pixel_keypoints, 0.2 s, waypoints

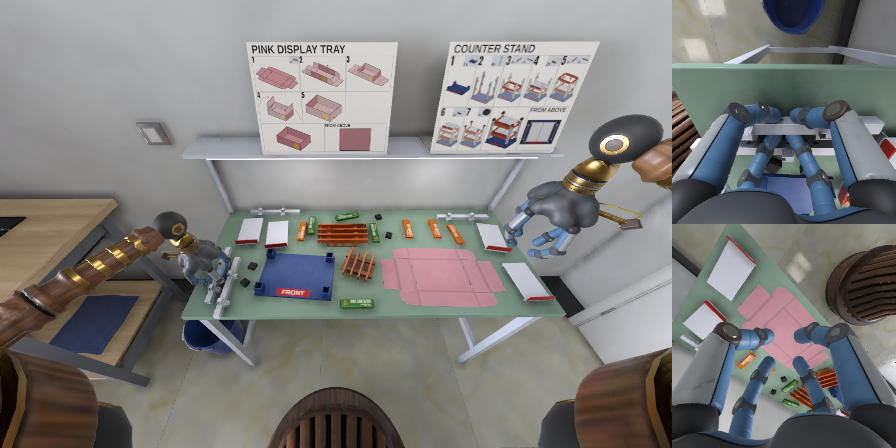R 513 46 603, 0 70 72, -100 0 0, 46, tips 0 -33 179, 33 0 178, 0 33 178, -33 0 178. L -449 199 848, 10 69 72, -72 -45 53, 27, tips 0 26 177, 23 3 177, -3 -21 176, -20 -3 177. Base. Head 0 46. Camera 766, 0 -70 -72

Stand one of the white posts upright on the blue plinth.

R716475501695524502674524502t500505500i496500500m500496500r504500500 L364547493379571489383578498t500492496i486496493m505512493r513505493 B500501500
